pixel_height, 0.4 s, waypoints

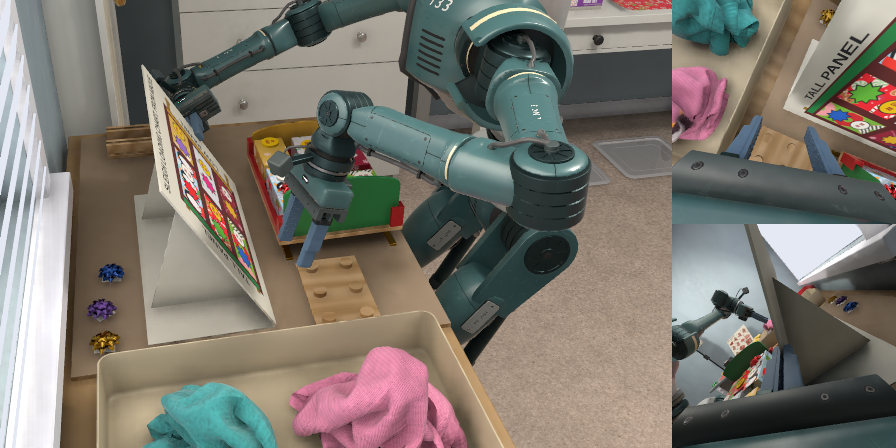R -234 684 1275, 26 1 -97, -84 50 -22, 3. L -33 661 908, -30 94 -15, -43 0 90, 60. Base. Camera 817, 2 56 83, 100 -4 0

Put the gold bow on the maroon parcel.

R194133133500500500497 L295244156 B500500500
